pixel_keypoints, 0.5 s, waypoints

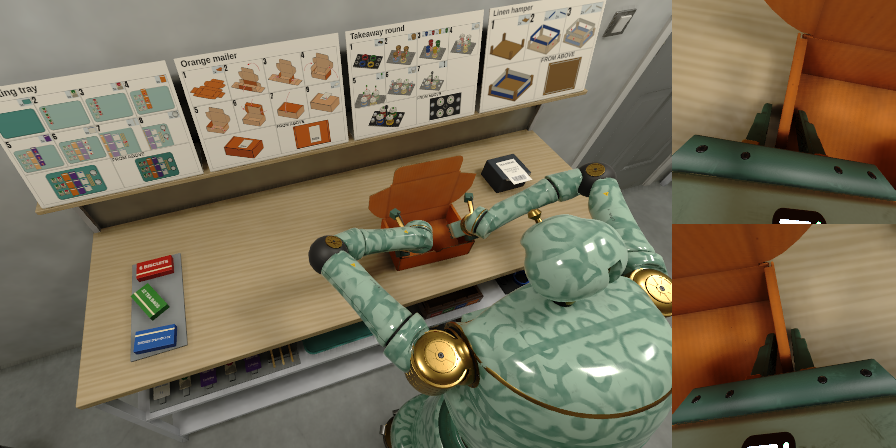R 408 14 1228, -1 9 100, 95 -31 3, 21. L 171 70 1189, -25 16 95, 95 -12 27, 34. Base. Camera 1007, -1 -61 -79

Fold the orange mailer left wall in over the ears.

R639480451610495454638482458 L571505448567510459540516450 B500500500
